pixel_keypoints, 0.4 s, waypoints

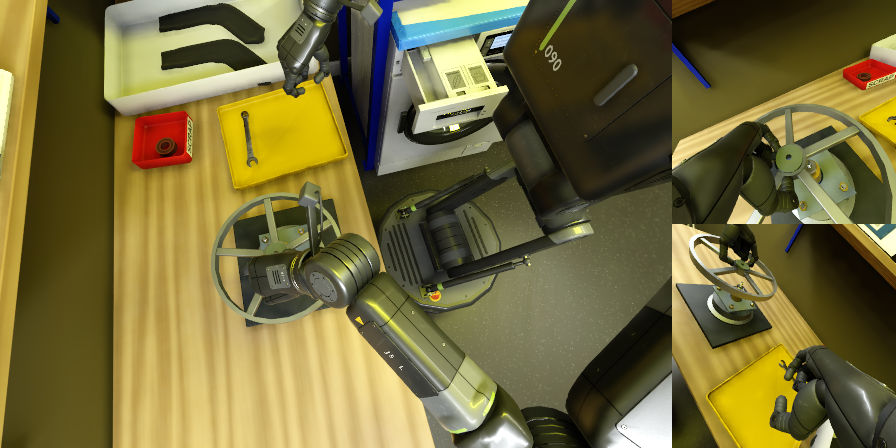R -55 -282 644, 6 31 95, -79 60 -15, 13, tips 17 27 106, 18 67 108, 6 44 74, -10 40 66, -21 39 60. L -102 68 565, -2 2 100, 97 -23 3, 21, tips 16 -23 108, 16 -73 108, 6 -45 63, -10 -43 56, -22 -42 51. Base. Camera 710, -6 -31 -95

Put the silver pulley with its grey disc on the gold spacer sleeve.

R463221500t500500500i500500500m500500500l500500500 L433548562452537549438542550t504468483i507531480m500500500r500500500l500500501
